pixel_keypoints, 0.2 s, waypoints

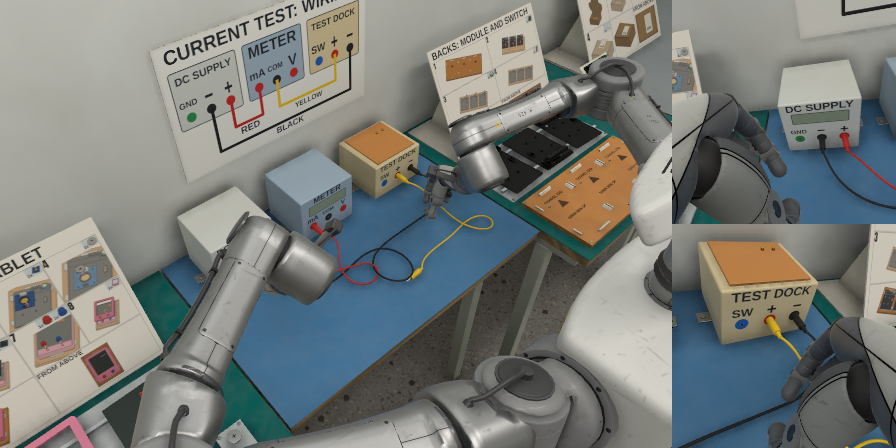R 204 -38 1256, -32 69 65, 8 -67 74, 11, tips 17 32 123, 18 70 124, 7 47 80, -11 44 71. L -90 96 962, 21 41 89, 88 33 -36, 11, tips 17 -32 123, 18 -70 124, 7 -47 80, -11 -43 71. Base. Camera 951, -3 -70 -71

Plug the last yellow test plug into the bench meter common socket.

R613428485591499480587482485t500500500i500500499m500500500r500500499 L425543500456586499439575501t500501499i500500499m500500500r500500500 B500500500
